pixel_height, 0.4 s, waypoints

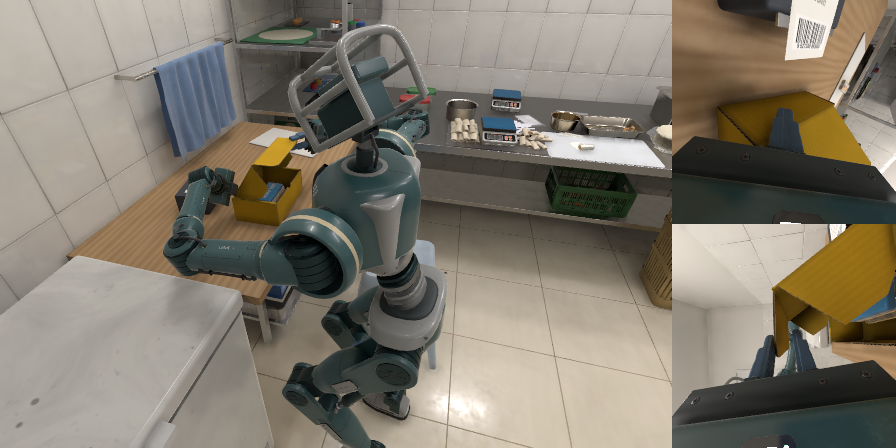R -156 547 1213, -71 -7 -70, -14 99 4, 24. L -349 672 1101, 20 66 72, 18 -75 64, 0. Base. Camera 753, -1 59 81, 100 2 0

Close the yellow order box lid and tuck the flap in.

R298139209503499500540 L235192081500500500501 B500500500
